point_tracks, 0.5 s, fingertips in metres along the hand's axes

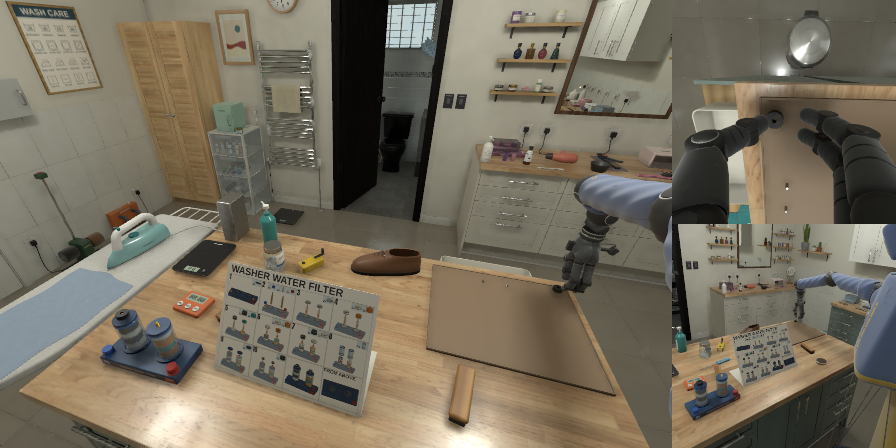R 796 194 1043, 1 86 51, -34 49 -80, 38, tips 0 -31 176, 15 30 178, -15 30 178. Base. Camera 780, -1 -86 -51
0: (582.3, 251.4, 0.982)
1: (565.7, 274.6, 1.067)
2: (570.4, 285.4, 1.020)
3 thumb: (0.000, -0.031, 0.176)
4 index: (0.015, 0.030, 0.178)
5 middle: (-0.015, 0.030, 0.178)
base: (0.000, 0.000, 0.000)

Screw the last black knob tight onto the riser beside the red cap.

0: (582.5, 251.5, 0.980)
1: (565.9, 274.6, 1.066)
2: (570.6, 285.6, 1.018)
base: (-0.013, -0.027, 0.036)
